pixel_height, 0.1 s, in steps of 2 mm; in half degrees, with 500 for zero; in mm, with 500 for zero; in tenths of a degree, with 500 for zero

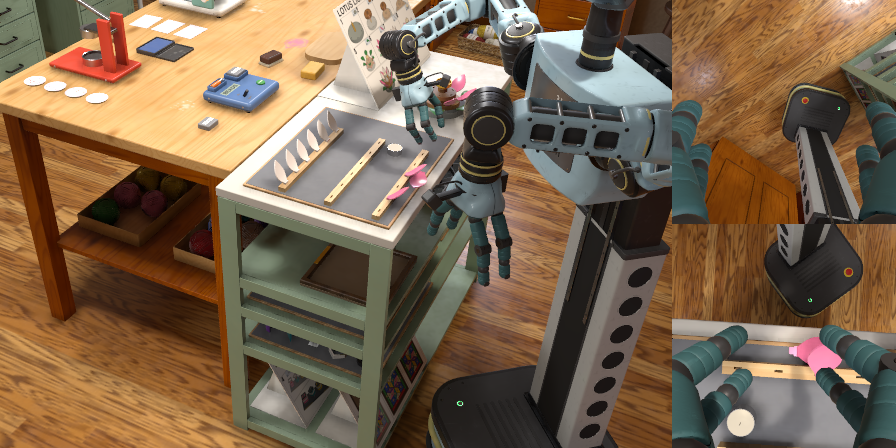R 250 931 1664, 40 91 -14, -36 1 -93, 50, tips 19 -33 131, 19 33 131, -19 33 131, -19 -33 131. L 218 729 947, 0 100 0, -48 0 88, 112, tips 19 66 131, 19 -66 131, -19 -66 131, -19 66 131. Base. Camera 1918, 2 59 81, 100 -3 0

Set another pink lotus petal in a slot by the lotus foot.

R424145486498508498501t500500500i500500500m500500500r500500500 L467247595 B500500500
